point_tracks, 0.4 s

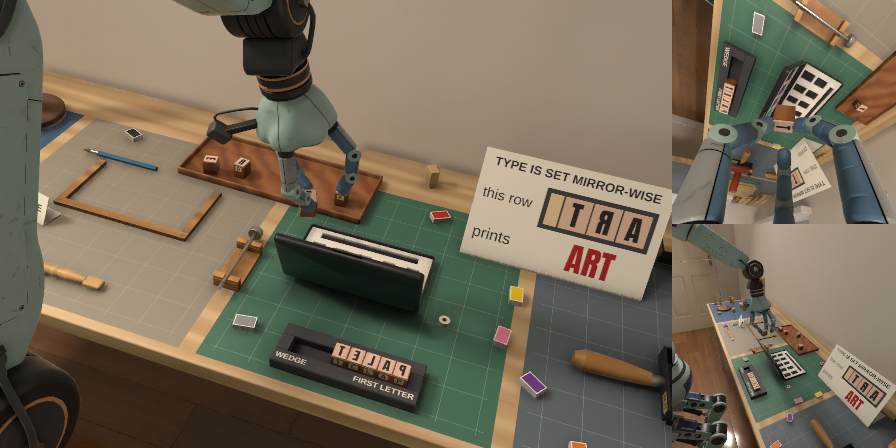R -28 -42 830, 18 74 65, 35 -66 66, 34, tips 0 -21 147, 16 10 145, -31 18 147. Base. Camera 694, 7 -76 -64
0: (292.1, 109.1, 0.752)
1: (304.8, 203.5, 0.812)
2: (320.8, 176.6, 0.848)
3: (0.000, -0.021, 0.147)
4: (0.016, 0.010, 0.145)
5: (-0.031, 0.018, 0.147)
base: (0.000, 0.000, 0.000)

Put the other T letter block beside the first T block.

0: (273.7, 183.3, 0.721)
1: (289.8, 275.8, 0.778)
2: (311.1, 256.6, 0.800)
3: (0.000, -0.012, 0.143)
4: (0.010, -0.001, 0.140)
